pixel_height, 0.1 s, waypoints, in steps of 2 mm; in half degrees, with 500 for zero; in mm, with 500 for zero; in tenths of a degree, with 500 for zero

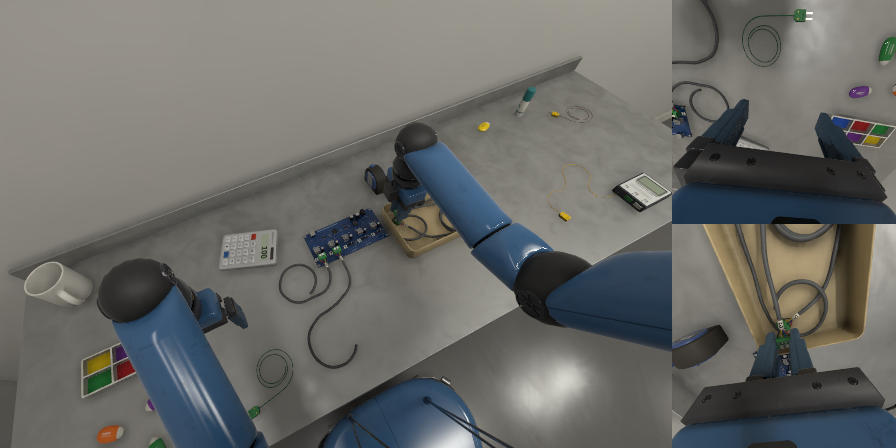R 128 623 426, -1 100 1, 36 1 -93, 19. L -248 550 122, 0 100 0, -90 0 -44, 94. Base. Camera 1532, -4 84 53, 100 5 0

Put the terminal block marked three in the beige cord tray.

R395217440500491500515 L213332491 B500500500
